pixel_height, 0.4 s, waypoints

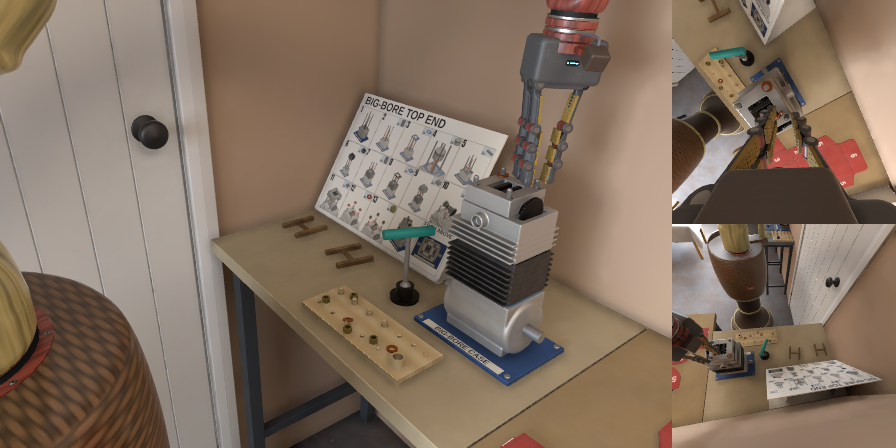R 286 273 742, -7 100 -1, 99 7 11, 24. Base. Camera 562, 0 44 90, 100 0 0

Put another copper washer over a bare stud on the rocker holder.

R535168289501554500500
